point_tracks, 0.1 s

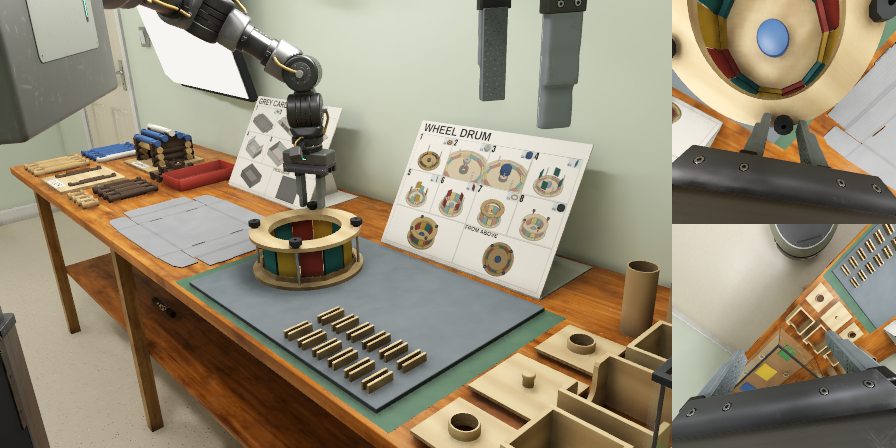R 139 -97 459, 6 93 35, -10 -35 93, 110. L -54 -50 1372, 6 93 35, -88 -12 46, 36. Base. Camera 552, -6 -93 -35
0: (526.3, -80.0, 0.417)
1: (556.5, 110.1, 0.399)
2: (489.4, 84.1, 0.520)
10: (307.4, 149.4, 1.330)
11: (300.7, 199.8, 1.385)
12: (321.9, 202.3, 1.360)
base: (0.000, 0.000, 0.000)

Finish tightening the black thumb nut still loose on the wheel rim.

0: (526.0, -80.2, 0.417)
1: (556.3, 110.0, 0.399)
2: (489.2, 84.0, 0.520)
10: (307.5, 149.5, 1.330)
11: (301.0, 200.0, 1.385)
12: (322.2, 202.5, 1.360)
